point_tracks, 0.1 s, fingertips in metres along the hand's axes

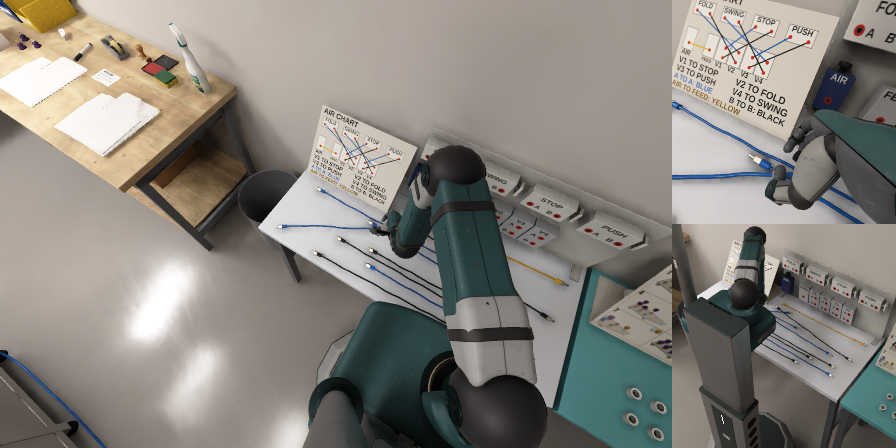R 159 4 1041, -40 20 90, 49 -78 39, 12, tips 17 28 106, 17 66 107, 6 43 74. Base. Camera 1846, 0 -44 -90
0: (398.6, 217.1, 0.933)
1: (377.0, 227.7, 1.035)
2: (380.8, 220.7, 1.047)
3 thumb: (0.017, 0.028, 0.106)
4 index: (0.017, 0.066, 0.107)
5 middle: (0.006, 0.043, 0.074)
base: (0.000, 0.000, 0.000)

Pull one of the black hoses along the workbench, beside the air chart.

0: (415.8, 219.7, 0.933)
1: (392.8, 228.5, 1.037)
2: (397.4, 222.0, 1.049)
3 thumb: (0.017, 0.027, 0.106)
4 index: (0.017, 0.067, 0.107)
